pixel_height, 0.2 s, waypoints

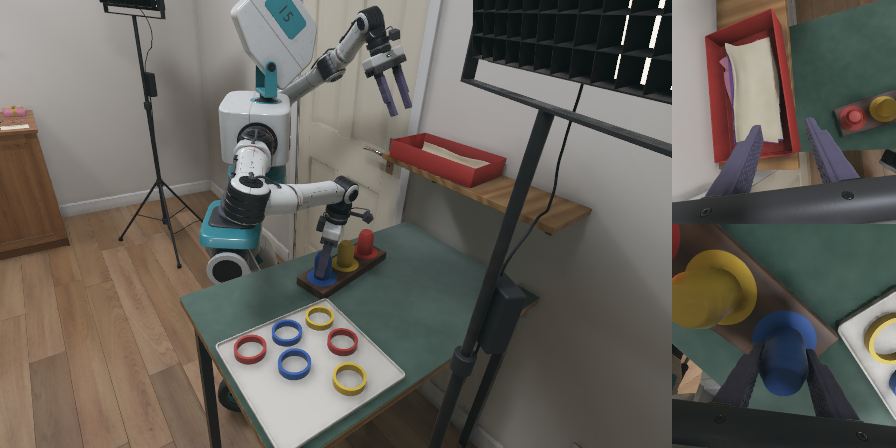R 9 656 932, -17 99 3, -14 0 -99, 51. L 215 233 1188, 46 88 -14, -73 28 -63, 55. Base. Camera 723, 4 48 88, 100 -8 0

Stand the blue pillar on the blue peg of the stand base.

R321267063500500500491 L400107490 B500500500
